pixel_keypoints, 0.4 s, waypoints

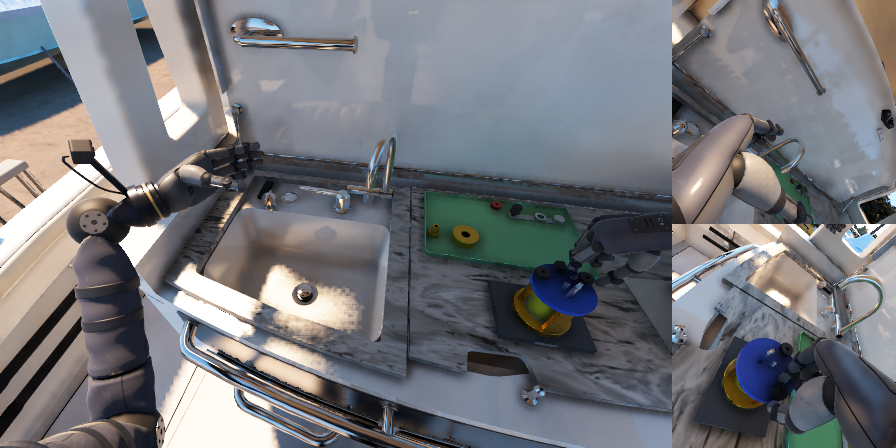R 421 88 502, 0 70 71, -93 -25 25, 14, tips 15 26 124, 16 67 125, 6 44 74, -10 40 66, -21 40 59. L -145 -94 490, 100 -6 -4, 1 66 -75, 96, tips 15 12 123, 21 -106 124, 4 -106 125, -13 -107 122, -28 -104 102. Base. Camera 542, 0 -70 -72

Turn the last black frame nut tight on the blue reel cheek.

R800505504757580511740579496t500506500i500497499m500500500r500500500l500500501 L339420500 B500500500
